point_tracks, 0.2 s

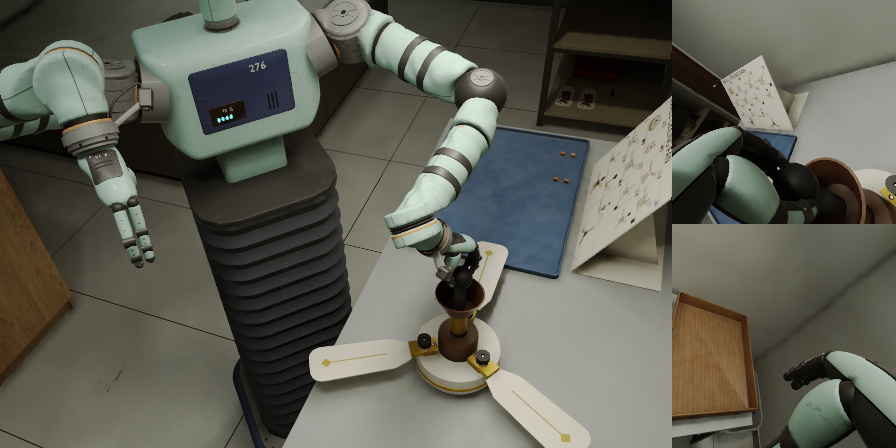R -251 10 808, 10 73 67, 38 60 -71, 81, tips 13 -10 103, 18 89 104, 3 90 105. L 223 92 1151, 9 73 68, -82 44 -37, 33, tips 19 -18 104, 17 -65 105, 3 -62 105. Base. Camera 1938, -10 -73 -67
0: (105.5, 154.7, 0.727)
1: (131.6, 207.9, 0.843)
2: (143.9, 256.1, 0.772)
3: (0.013, -0.010, 0.103)
4: (0.018, 0.089, 0.104)
5: (0.003, 0.090, 0.105)
10: (461.2, 225.7, 1.070)
11: (447.3, 280.9, 1.142)
12: (469.2, 267.0, 1.161)
13: (0.019, -0.018, 0.104)
14: (0.017, -0.065, 0.105)
15: (0.003, -0.062, 0.105)
base: (0.000, 0.000, 0.000)

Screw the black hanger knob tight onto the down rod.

0: (105.7, 155.4, 0.727)
1: (131.8, 208.5, 0.843)
2: (144.1, 256.7, 0.772)
10: (461.4, 227.0, 1.071)
11: (450.6, 280.5, 1.145)
12: (466.3, 270.4, 1.159)
13: (0.015, -0.030, 0.101)
14: (0.017, -0.054, 0.103)
15: (0.004, -0.058, 0.104)
